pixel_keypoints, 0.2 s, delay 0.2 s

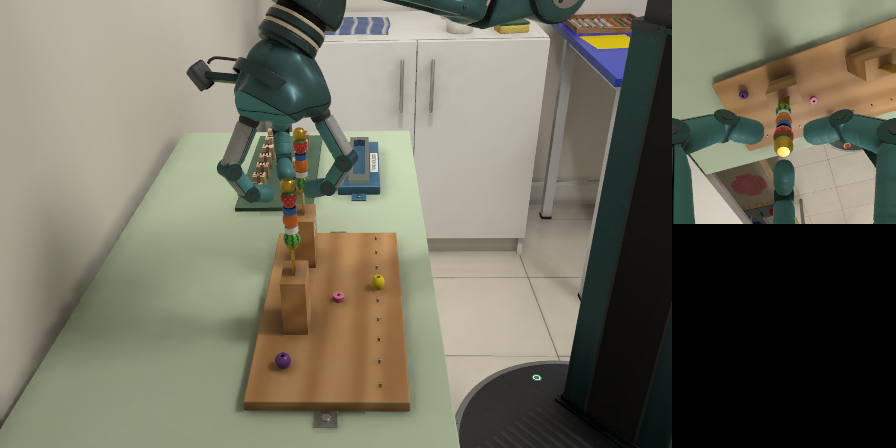R -50 -32 707, 2 87 49, 78 -33 54, 36, tips 0 -27 136, 23 13 136, -23 13 136. Base. Camera 504, -3 -87 -49

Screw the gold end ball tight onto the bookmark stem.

R445282496428461495474435498t500499500i501501500m499501500
